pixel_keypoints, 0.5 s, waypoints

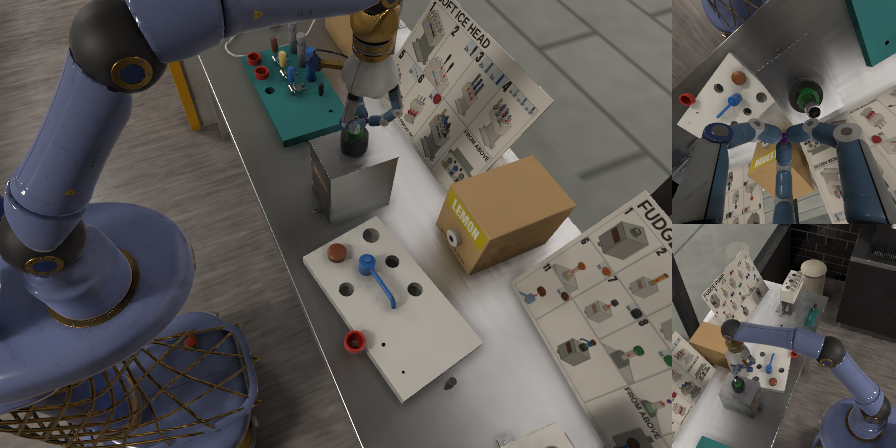R 52 -178 789, -1 53 84, 65 -64 41, 7, tips 0 -12 132, 10 6 133, -10 6 132. Camera 847, 1 -54 -84

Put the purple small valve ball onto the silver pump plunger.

R528245531520334529527325525t500503498i496497497m504498497
